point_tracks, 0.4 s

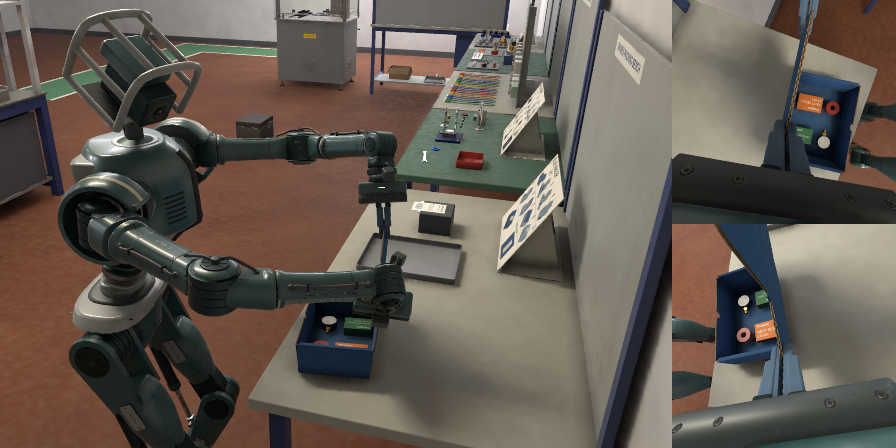R 90 194 1257, 0 42 91, 99 13 -6, 2. L 113 23 1398, 4 100 -2, -99 5 14, 2. Base. Camera 903, 1 -91 -42
0: (382.4, 298.5, 1.148)
1: (372.9, 315.0, 1.257)
2: (383.4, 316.5, 1.256)
10: (381.4, 181.6, 1.401)
11: (378.9, 233.1, 1.400)
12: (388.5, 232.7, 1.397)
base: (0.000, 0.000, 0.000)

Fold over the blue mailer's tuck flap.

0: (382.2, 298.3, 1.148)
1: (372.9, 314.9, 1.258)
2: (382.4, 316.2, 1.257)
10: (376.7, 181.6, 1.403)
11: (378.8, 233.1, 1.401)
12: (387.4, 232.1, 1.398)
